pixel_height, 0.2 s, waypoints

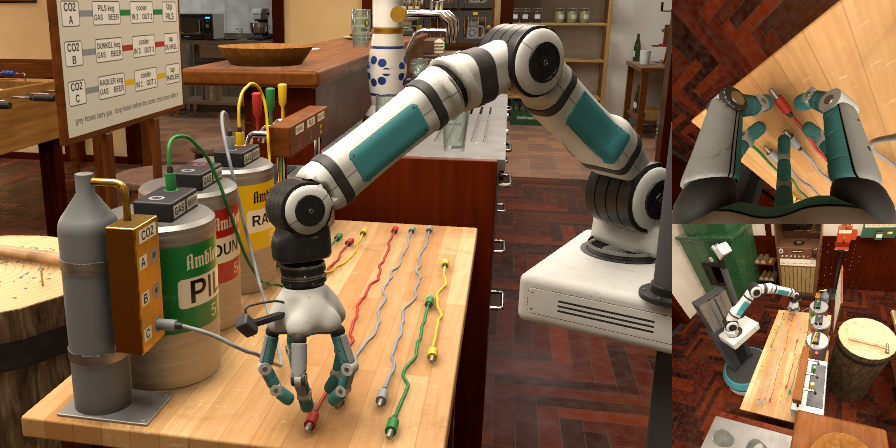R -32 501 956, 7 99 -10, 19 8 98, 49, tips 0 -32 147, 31 -10 146, 19 27 146, -19 26 147, -31 -10 147. Base. Camera 547, 0 27 96, 100 0 0

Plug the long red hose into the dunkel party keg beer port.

R311408018501499491501i500500500m500500500r500500500l500500500
